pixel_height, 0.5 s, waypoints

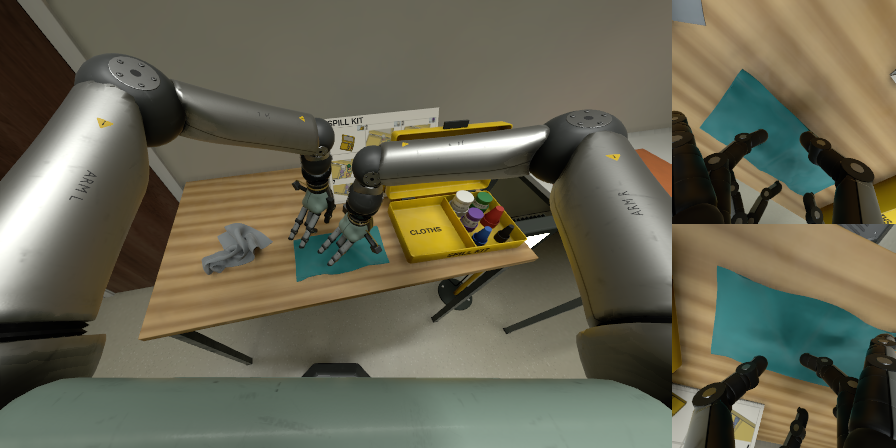R 50 570 379, -5 98 17, -82 6 -57, 36, tips 0 -28 145, 23 98 133, 0 26 146, -23 101 131. L -48 563 436, 0 100 -8, 65 6 76, 36, tips 0 27 145, 23 -103 129, 0 -26 146, -23 -102 129. Base. Head 0 52. Camera 643, 0 79 61, 100 0 0

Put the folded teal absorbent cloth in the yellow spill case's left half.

R342256045504549512501t500500500i500503497m500500500r500503498 L334225065494567493499t500500500i500500500m500500500r500500500 B501499500
